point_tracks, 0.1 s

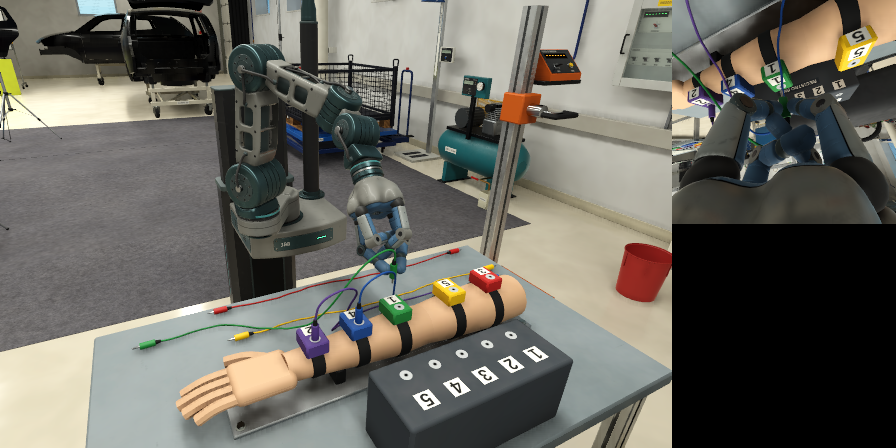R 98 70 722, 23 94 -26, 68 -35 -65, 0, tips 0 -15 156, 19 0 159, 0 -16 128, 24 0 98. Base. Camera 552, 1 -91 -42
0: (373.4, 199.7, 0.753)
1: (386.5, 264.3, 0.728)
2: (395.2, 261.1, 0.715)
3: (0.000, -0.015, 0.156)
4: (0.019, 0.000, 0.159)
5: (0.000, -0.016, 0.128)
6: (0.024, 0.000, 0.098)
base: (0.000, 0.000, 0.000)

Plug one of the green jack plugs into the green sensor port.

0: (377.1, 209.8, 0.740)
1: (391.4, 275.5, 0.709)
2: (400.6, 271.9, 0.696)
3: (0.000, 0.001, 0.146)
4: (0.003, 0.000, 0.151)
5: (0.000, -0.018, 0.127)
6: (0.023, 0.000, 0.099)
